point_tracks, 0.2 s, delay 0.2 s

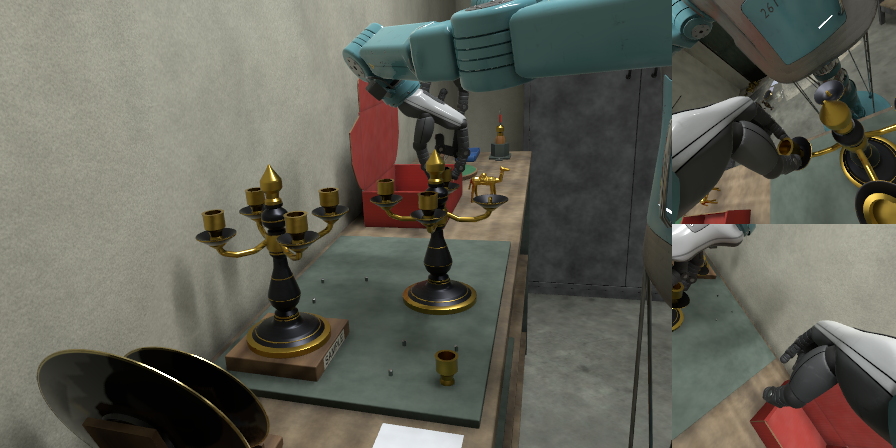R 207 -209 1097, 8 95 29, -100 8 3, 28, tips 15 17 124, 15 76 125, 6 44 74. L 174 -84 919, 8 95 30, -100 8 3, 11, tips 16 -29 124, 16 -64 125, 6 -44 63. Camera 408, -8 -95 -30
0: (440.2, 50.7, 1.062)
1: (454.5, 114.2, 1.097)
2: (429.7, 116.3, 1.098)
3: (0.015, 0.017, 0.124)
4: (0.015, 0.076, 0.125)
5: (0.006, 0.044, 0.074)
10: (440.5, 96.1, 0.883)
11: (433.1, 172.2, 0.919)
12: (452.1, 170.7, 0.918)
13: (0.016, -0.029, 0.124)
14: (0.016, -0.064, 0.125)
15: (0.006, -0.044, 0.063)

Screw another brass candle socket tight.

0: (440.1, 50.8, 1.062)
1: (454.3, 114.3, 1.096)
2: (429.6, 116.3, 1.098)
4: (0.015, 0.077, 0.125)
5: (0.006, 0.044, 0.073)
10: (439.8, 96.0, 0.883)
11: (432.5, 172.9, 0.913)
12: (450.9, 169.8, 0.924)
13: (0.016, -0.026, 0.124)
14: (0.016, -0.067, 0.126)
